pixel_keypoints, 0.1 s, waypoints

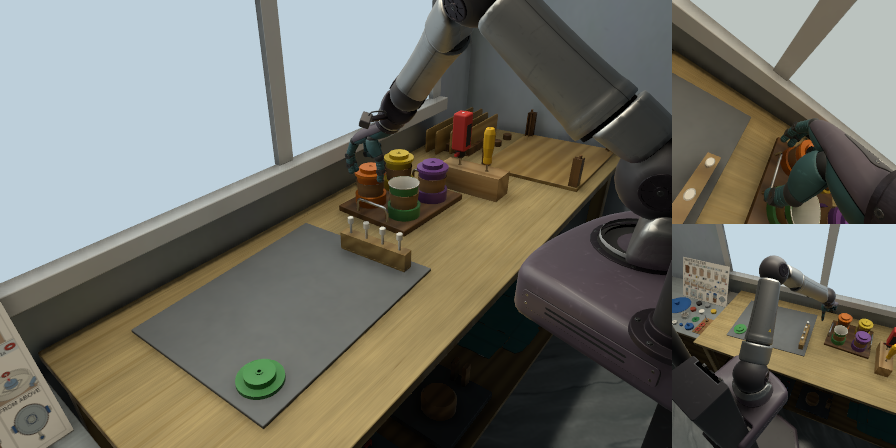R 74 -125 1179, 6 87 50, -68 -33 65, 72, tips 15 3 125, 23 90 125, 6 90 125, -10 41 66, -22 39 60. Base. Camera 645, -5 -87 -49

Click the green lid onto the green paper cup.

R521359467536440471509426466t500500500i500501500m500500500r500500500l501500500 B500500500
